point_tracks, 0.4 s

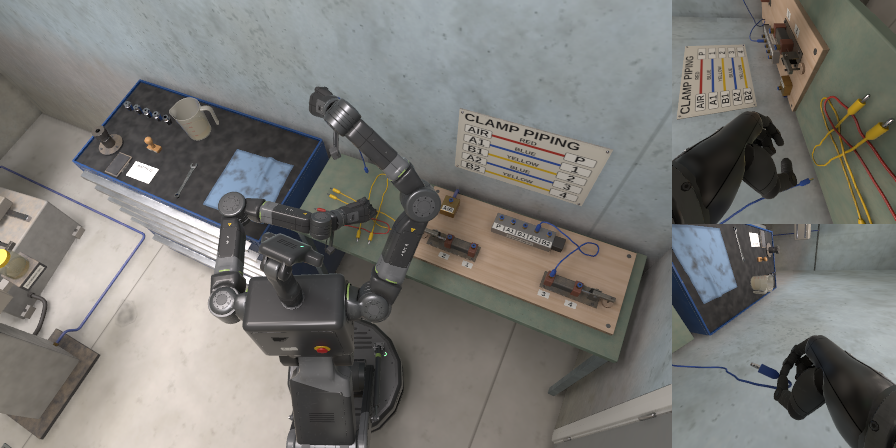R -8 -341 1391, 38 -36 85, -92 -25 30, 0, tips 19 39 107, 20 52 109, 7 45 62, -10 44 56, -22 42 51. L 91 -60 1702, 18 -42 89, -98 -2 19, 11, tips 17 -29 106, 18 -65 107, 6 -44 74, -10 -40 66, -22 -40 59. Base. Camera 1594, -16 -46 -87
0: (314.7, 110.2, 1.289)
1: (335.3, 104.1, 1.388)
2: (328.8, 102.9, 1.394)
3: (0.019, 0.039, 0.107)
4: (0.020, 0.052, 0.109)
5: (0.007, 0.045, 0.062)
6: (-0.010, 0.044, 0.056)
7: (-0.022, 0.042, 0.051)
10: (356.0, 220.0, 1.595)
11: (356.7, 205.8, 1.705)
12: (365.4, 205.9, 1.699)
13: (0.017, -0.029, 0.106)
14: (0.018, -0.065, 0.107)
15: (0.006, -0.044, 0.074)
16: (-0.010, -0.040, 0.066)
17: (-0.022, -0.040, 0.059)
base: (0.000, 0.000, 0.000)

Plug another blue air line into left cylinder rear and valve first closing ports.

0: (314.7, 110.3, 1.289)
1: (335.3, 104.1, 1.388)
2: (328.8, 102.9, 1.394)
3: (0.018, 0.050, 0.100)
4: (0.021, 0.040, 0.101)
6: (-0.010, 0.043, 0.056)
7: (-0.021, 0.042, 0.051)
13: (0.017, -0.028, 0.106)
16: (-0.010, -0.041, 0.066)
17: (-0.021, -0.040, 0.059)
